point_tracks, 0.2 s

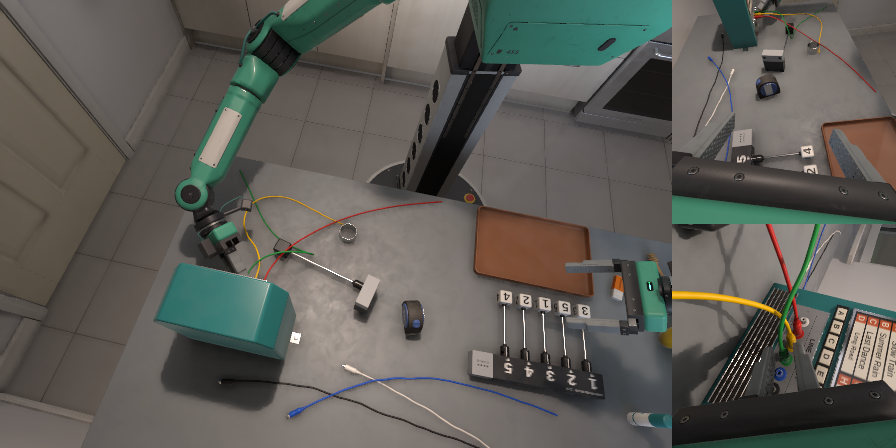R -205 122 820, 48 88 4, 53 -26 -81, 22. L 430 126 676, -81 9 58, 36 -71 60, 110. Base. Camera 1662, 3 -42 -91
0: (214.5, 230.6, 0.815)
1: (238.4, 279.8, 0.836)
2: (244.6, 277.2, 0.803)
10: (659.9, 294.5, 0.606)
11: (571.8, 264.9, 0.715)
12: (573.6, 324.4, 0.636)
base: (0.000, 0.000, 0.000)

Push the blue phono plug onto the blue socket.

0: (212.6, 227.5, 0.813)
1: (236.6, 276.9, 0.834)
2: (242.8, 274.2, 0.801)
10: (659.8, 294.7, 0.606)
11: (571.7, 265.1, 0.715)
12: (573.5, 324.6, 0.636)
